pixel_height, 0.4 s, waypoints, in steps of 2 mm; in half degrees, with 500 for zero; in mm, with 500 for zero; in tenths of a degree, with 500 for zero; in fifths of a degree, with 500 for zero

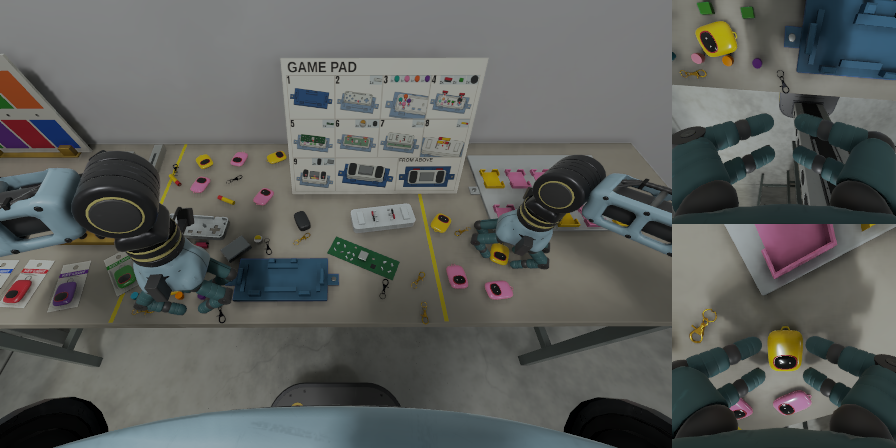R 339 537 281, 1 100 0, 91 -1 -42, 38, tips 19 -27 112, 19 27 112, -19 27 112, -19 -27 112. L -213 442 148, 2 98 -18, 100 0 7, 17, tips 19 17 109, 19 -17 109, -19 -17 109, -19 17 109. Base. Head 0 56. Camera 1320, 0 83 56, 100 0 0

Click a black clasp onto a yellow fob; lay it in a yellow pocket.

R497255390500499500499t500500500i500500500m500500500r500499500 L198302439500501500501t500500500i500500500m500500500r500500500 B500500500 E495498
